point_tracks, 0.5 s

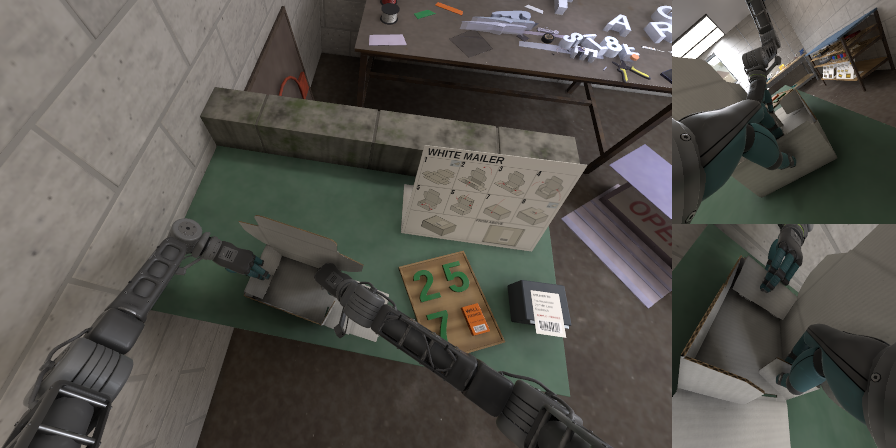R -21 171 839, 2 23 97, -75 -64 17, 0, tips 15 41 123, 16 52 126, 7 45 63, -10 43 55. L -232 150 831, 36 48 80, -89 -10 45, 24, tips 16 -31 127, 18 -64 127, 11 -76 124, -10 -40 66. Base. Head -5 66. Camera 1738, 0 -41 -91
0: (325.7, 279.5, 0.722)
1: (330.5, 283.4, 0.837)
2: (325.5, 278.8, 0.841)
3: (0.015, 0.041, 0.123)
4: (0.016, 0.052, 0.126)
5: (0.007, 0.045, 0.063)
6: (-0.010, 0.043, 0.055)
10: (228.7, 258.8, 0.734)
11: (250.0, 272.8, 0.841)
12: (261.5, 275.6, 0.821)
13: (0.016, -0.031, 0.127)
14: (0.018, -0.064, 0.127)
15: (0.011, -0.076, 0.124)
16: (-0.010, -0.040, 0.066)
base: (0.000, 0.000, 0.000)
head: (-0.088, 1.151)

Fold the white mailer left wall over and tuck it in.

0: (326.9, 282.4, 0.736)
1: (332.0, 286.6, 0.850)
2: (327.0, 282.1, 0.854)
3: (0.021, 0.074, 0.104)
4: (0.025, 0.016, 0.103)
10: (229.2, 258.9, 0.733)
11: (252.5, 273.6, 0.836)
12: (259.9, 275.4, 0.823)
13: (0.015, -0.039, 0.125)
14: (0.024, -0.058, 0.125)
15: (0.007, -0.070, 0.126)
16: (-0.010, -0.040, 0.065)
